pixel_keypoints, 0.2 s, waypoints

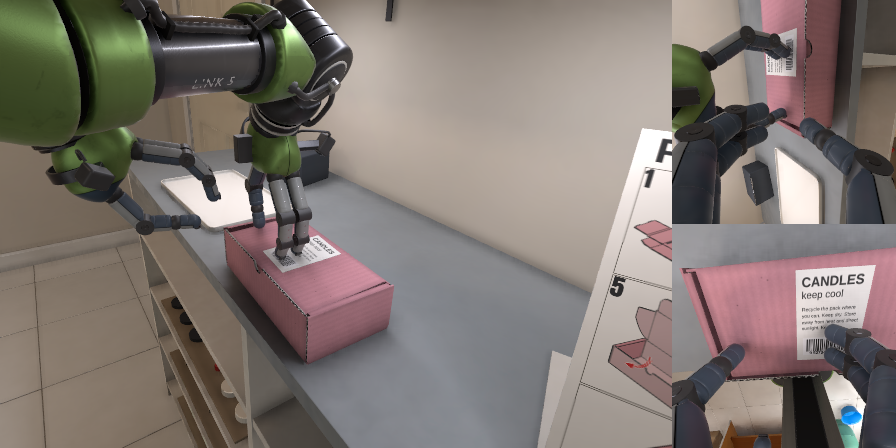R -85 9 522, -6 90 43, 57 39 -73, 72, tips 0 -45 146, 12 44 147, -12 44 147. L -171 -25 478, 73 38 56, -55 82 16, 28, tips 0 23 146, 12 -22 147, -12 -22 146. Base. Camera 313, 5 -91 -42

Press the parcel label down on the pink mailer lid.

R440353443427472460462515449t500500500i500501501m500500500 L254378516343488518373410509t500516500i500484500m500484500 B500500500
